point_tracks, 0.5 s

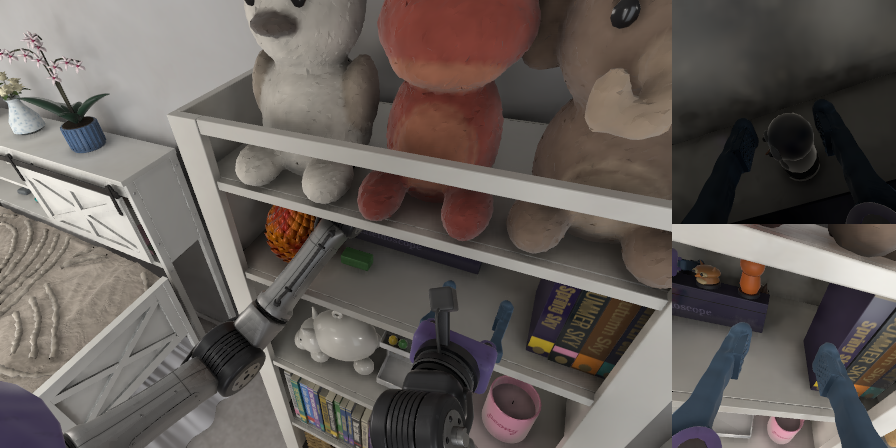R 185 107 517, 52 -40 76, 85 29 -43, 58. L 131 -77 846, 53 -27 80, 84 32 -45, 52. Camera 568, -7 -77 -64
0: (446.5, 364.1, 0.427)
1: (444.9, 292.5, 0.534)
2: (504.1, 314.5, 0.501)
10: (369.8, 200.1, 0.749)
11: (410.5, 192.5, 0.829)
12: (380.5, 183.3, 0.862)

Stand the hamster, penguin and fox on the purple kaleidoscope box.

10: (375.7, 198.4, 0.760)
11: (412.7, 195.1, 0.847)
12: (382.5, 187.2, 0.878)
